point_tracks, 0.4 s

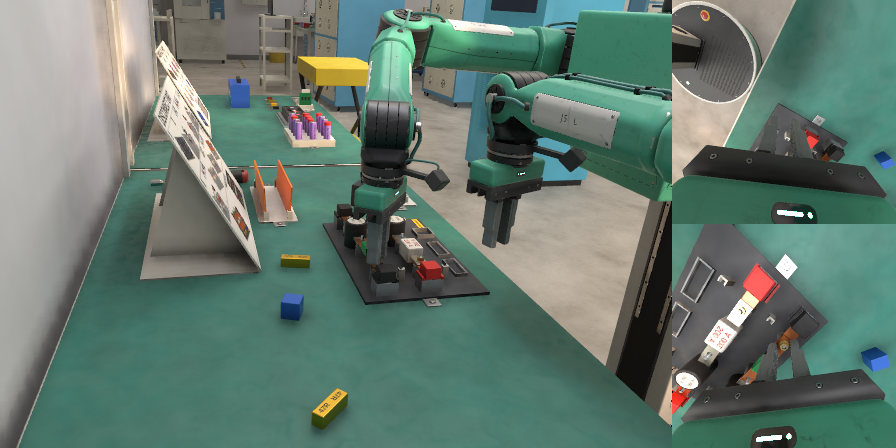R 66 48 895, -4 93 37, -42 32 -85, 19. L 243 20 841, -4 93 38, -83 18 -53, 18. Base. Camera 1229, 4 -93 -38
0: (381.5, 181.3, 0.851)
1: (380.2, 248.1, 0.912)
2: (371.6, 257.0, 0.878)
10: (508.0, 159.2, 0.796)
11: (486.7, 238.3, 0.831)
12: (503.7, 233.5, 0.852)
base: (0.000, 0.000, 0.000)

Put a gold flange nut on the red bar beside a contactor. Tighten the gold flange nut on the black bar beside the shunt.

0: (381.6, 178.1, 0.849)
1: (381.0, 244.7, 0.912)
2: (371.2, 254.6, 0.875)
10: (505.8, 159.1, 0.796)
11: (485.0, 238.3, 0.831)
12: (501.3, 233.2, 0.852)
